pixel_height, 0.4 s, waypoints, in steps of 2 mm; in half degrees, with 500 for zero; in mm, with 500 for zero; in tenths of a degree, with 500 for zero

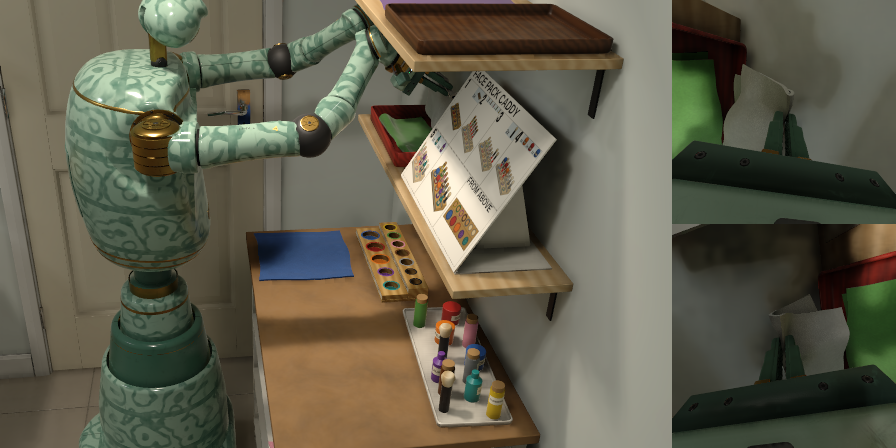R 282 584 1753, 86 50 12, -50 86 -6, 6. L 254 574 1915, 86 50 14, 50 -87 5, 6. Base. Camera 1896, 2 48 88, 100 -4 0

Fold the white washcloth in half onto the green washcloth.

R453092650500500500501 L434067655500500500501 B500500500
